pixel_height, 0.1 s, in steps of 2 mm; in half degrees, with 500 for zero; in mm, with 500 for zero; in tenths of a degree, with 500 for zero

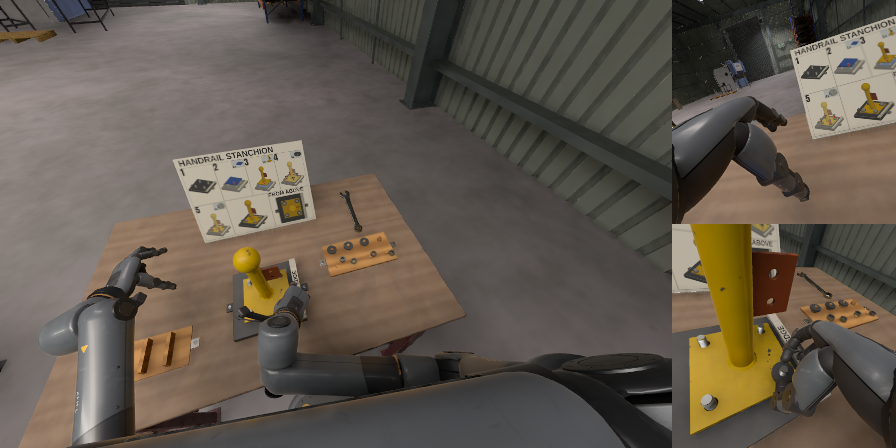R -147 638 237, -39 91 17, 48 4 88, 14, tips 17 25 108, 26 65 110, 6 45 64, -14 42 56. L -474 554 302, 17 84 51, 49 38 -79, 91, tips 17 8 123, 28 -99 126, 6 -101 124, -13 -40 67. Base. Camera 1524, 0 77 64, 100 0 0

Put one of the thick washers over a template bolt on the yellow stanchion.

R284302443500500500498t499500500i500499500m500500500r500499501 L163268485500500500501t500500500i500498500m500500500r500500500 B500500500
